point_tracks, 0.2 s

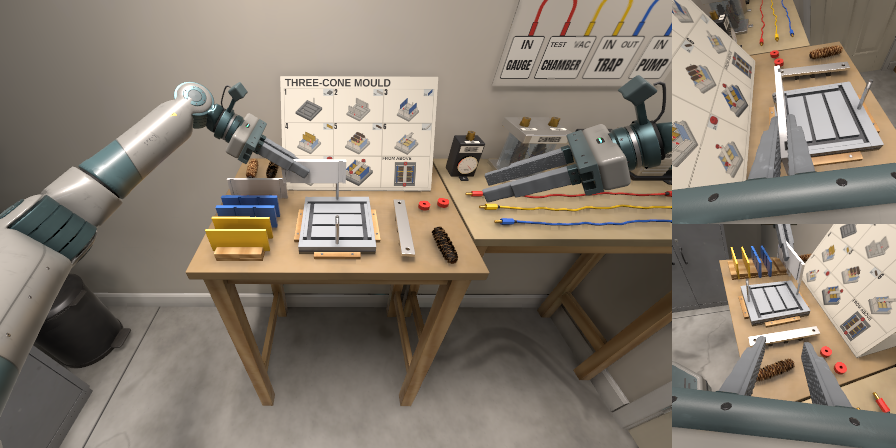R 285 -70 522, -74 22 63, 42 -58 70, 50. L -77 -129 679, 82 43 36, 0 65 -76, 9. Base. Head 0 40. Camera 459, 0 -76 -65
0: (575.7, 161.5, 0.446)
1: (490.8, 194.6, 0.497)
2: (492.5, 175.7, 0.546)
10: (255.7, 141.5, 0.636)
11: (301.9, 171.8, 0.668)
12: (303.0, 165.7, 0.690)
base: (0.000, 0.000, 0.000)
head: (0.001, 0.699)

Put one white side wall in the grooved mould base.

0: (575.9, 161.7, 0.446)
1: (491.0, 194.9, 0.498)
2: (492.7, 176.0, 0.546)
10: (280.3, 152.1, 0.650)
11: (324.6, 180.1, 0.686)
12: (324.8, 175.7, 0.701)
head: (0.000, 0.700)
